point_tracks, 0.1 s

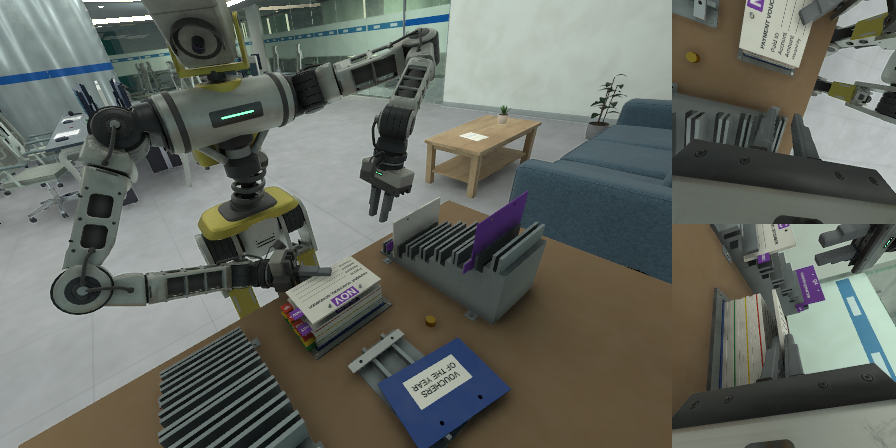R -22 116 686, 99 -2 -16, -10 -83 -55, 4. L 99 -24 698, -9 84 54, -64 -46 61, 22. Base. Camera 544, -11 -84 -54
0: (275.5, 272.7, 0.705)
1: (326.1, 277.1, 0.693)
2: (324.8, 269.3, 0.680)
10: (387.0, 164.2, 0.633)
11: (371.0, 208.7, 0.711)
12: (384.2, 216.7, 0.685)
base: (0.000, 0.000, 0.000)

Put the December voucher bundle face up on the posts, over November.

0: (275.6, 272.6, 0.705)
1: (326.0, 276.3, 0.691)
2: (325.0, 269.9, 0.680)
10: (400.3, 154.9, 0.656)
11: (388.3, 199.6, 0.735)
12: (401.7, 206.2, 0.707)
